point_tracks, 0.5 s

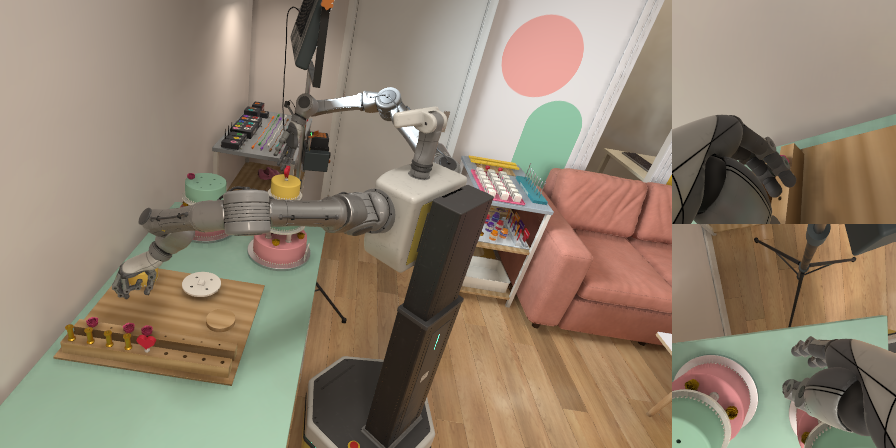R -261 -306 1814, -74 56 -36, 18 68 71, 45, tips 26 88 116, 35 145 115, 6 155 121, -23 146 116. L -580 196 1282, -19 85 48, 90 -5 43, 37, tips 14 -24 134, 25 -77 135, 7 -77 135, -11 -43 71. Base. Camera 1027, 15 -85 -50
0: (294.1, 134.1, 1.857)
1: (269.2, 142.1, 1.790)
2: (273.6, 154.8, 1.837)
3: (0.026, 0.088, 0.116)
4: (0.035, 0.145, 0.115)
5: (0.006, 0.155, 0.121)
6: (-0.023, 0.146, 0.116)
10: (134.1, 256.6, 1.224)
11: (146.3, 289.3, 1.295)
12: (124.7, 291.5, 1.270)
13: (0.014, -0.024, 0.134)
14: (0.025, -0.077, 0.135)
15: (0.007, -0.077, 0.135)
16: (-0.011, -0.043, 0.071)
base: (0.000, 0.000, 0.000)

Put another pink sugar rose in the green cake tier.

0: (294.1, 134.1, 1.857)
1: (269.2, 142.1, 1.791)
2: (273.6, 154.8, 1.837)
3: (0.026, 0.089, 0.116)
10: (125.1, 280.7, 1.179)
11: (138.1, 313.0, 1.250)
12: (115.5, 316.4, 1.223)
13: (0.015, -0.024, 0.134)
